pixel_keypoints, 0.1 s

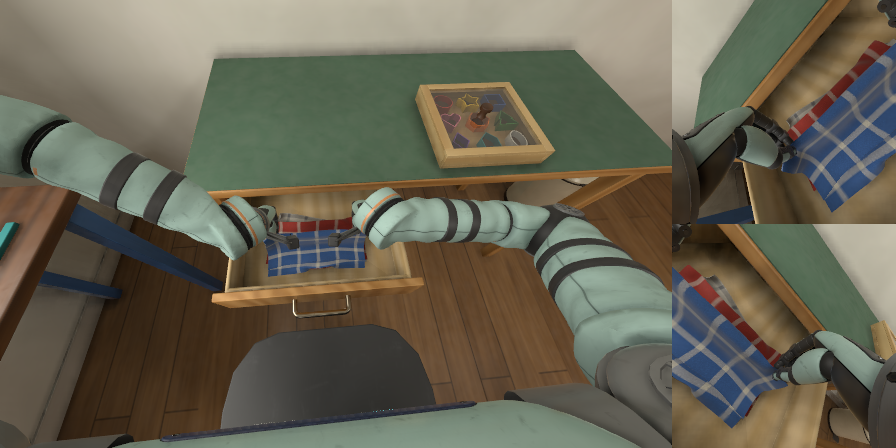R 52 13 541, -1 57 82, -8 -82 56, 0, tips 12 39 104, 17 50 105, 4 48 105. L -143 25 531, -1 57 82, 8 82 -57, 0, tips 14 -37 103, 17 -50 105, 3 -45 105. Base. Head -5 50. Camera 1255, 2 -45 -89

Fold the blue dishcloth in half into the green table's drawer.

R526456510522511510520501509t503517492i500488495m500495497 L425464509438519510438508509t500490496i500509497m500505498 B500500500
